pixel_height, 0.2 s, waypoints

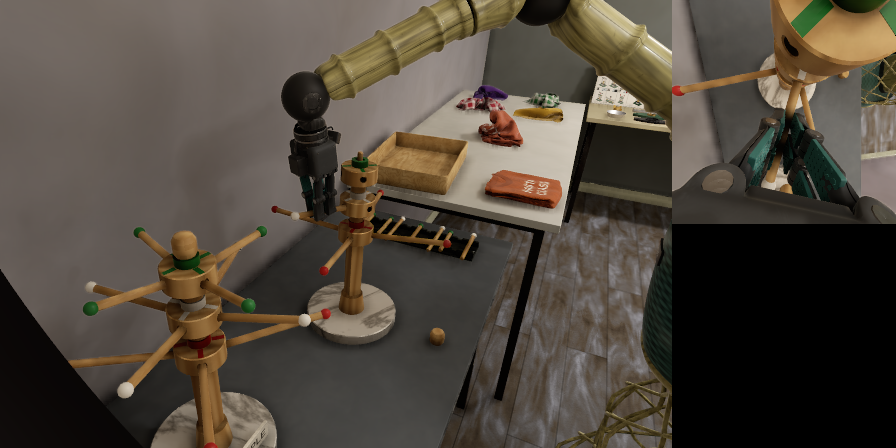R -23 430 877, 12 99 9, 64 -1 -77, 10. Camera 756, 1 47 88, 100 -2 0

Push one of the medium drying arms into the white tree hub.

R319207324502501499490
